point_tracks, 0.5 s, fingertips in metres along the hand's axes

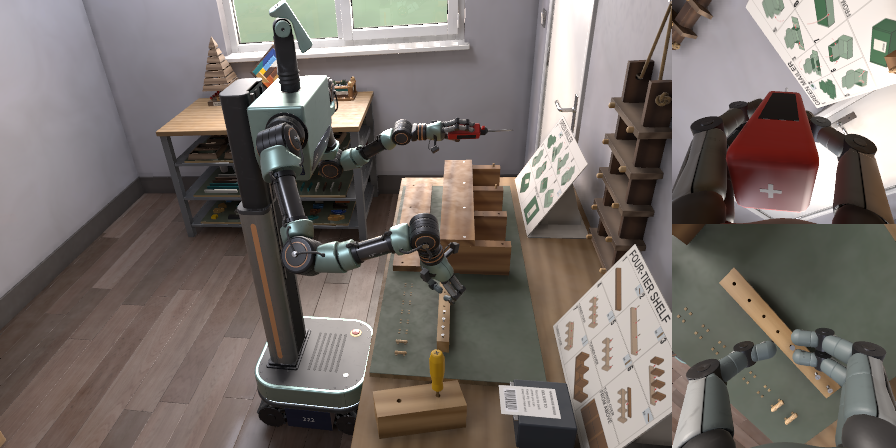R 285 185 1377, 34 70 63, 63 33 -70, 15, tips 0 -16 129, 12 15 131, -12 16 130. L 465 -323 1831, 97 2 -25, 23 31 92, 35, tips 0 25 144, 12 -28 147, -12 -27 147. Base. Camera 1784, -10 -86 -51
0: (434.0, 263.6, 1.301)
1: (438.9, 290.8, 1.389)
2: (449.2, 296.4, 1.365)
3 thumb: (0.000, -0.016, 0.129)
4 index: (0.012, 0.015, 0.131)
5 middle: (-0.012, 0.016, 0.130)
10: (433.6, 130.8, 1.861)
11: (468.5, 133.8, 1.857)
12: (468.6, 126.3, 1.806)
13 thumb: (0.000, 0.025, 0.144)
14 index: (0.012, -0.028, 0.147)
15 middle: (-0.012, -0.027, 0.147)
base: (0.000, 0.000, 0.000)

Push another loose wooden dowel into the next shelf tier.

0: (404.1, 287.7, 1.274)
1: (403.0, 320.8, 1.350)
2: (410.6, 328.6, 1.323)
3 thumb: (0.000, -0.016, 0.130)
4 index: (0.012, 0.016, 0.131)
5 middle: (-0.012, 0.015, 0.130)
10: (433.5, 130.6, 1.860)
11: (468.5, 132.6, 1.849)
12: (468.6, 127.1, 1.812)
13 thumb: (0.000, -0.010, 0.126)
14 index: (0.012, 0.001, 0.137)
15 middle: (-0.012, -0.001, 0.138)
